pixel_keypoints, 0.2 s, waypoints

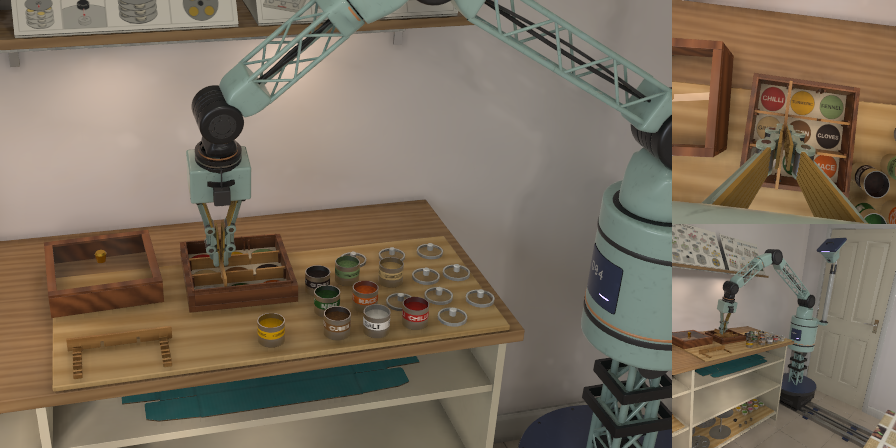R -241 62 1961, -6 78 62, 98 -8 20, 4. Camera 1066, 2 -88 -47

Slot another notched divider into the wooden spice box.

R383477502381546502389545501
